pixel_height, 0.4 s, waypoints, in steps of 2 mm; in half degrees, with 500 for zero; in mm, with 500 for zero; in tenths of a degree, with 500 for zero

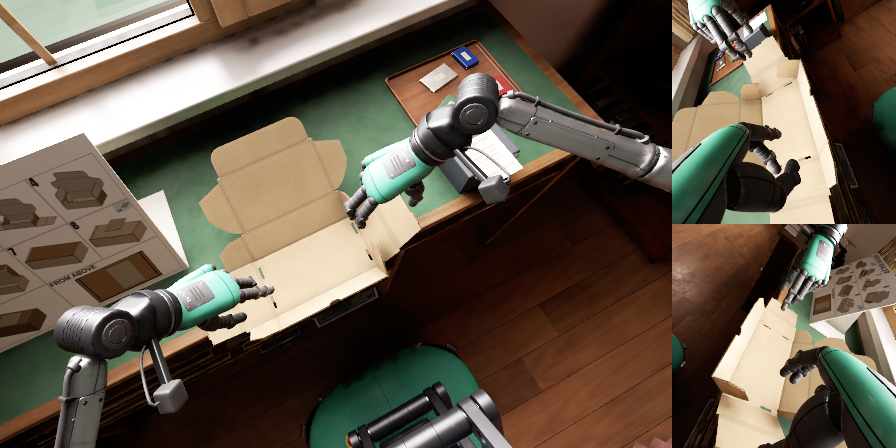R 57 554 238, 2 100 -1, -95 1 -32, 78, tips 15 0 124, 24 93 125, 6 93 125, -10 40 66, -21 39 59. L -195 592 78, -6 100 -7, -75 -9 -66, 23, tips 32 -57 114, 24 -116 120, 4 -72 124, -10 -38 59, -21 -38 54. Base. Camera 1476, -4 93 36, 100 5 0

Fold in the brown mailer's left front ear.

R386209461500500500501t500500500i500500501m500500500r500500500l500500500 L230313442500500500477t500474474i501488492m500523489r500499500l500500500 B500500500
